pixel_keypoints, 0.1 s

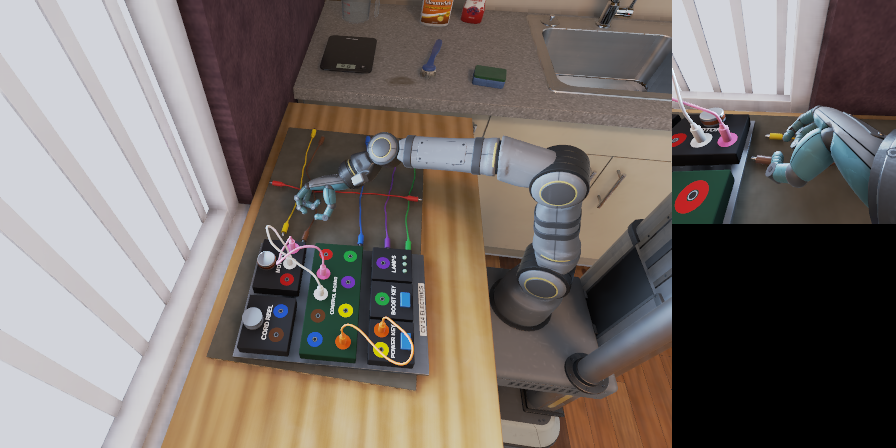R -56 -14 856, -32 92 23, -87 -38 30, 10, tips 15 23 91, 14 56 91, 5 36 62. Base. Camera 1623, -1 -61 -79

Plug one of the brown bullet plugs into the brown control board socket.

R483418518478500514463494513t500500500i500500500m500500500
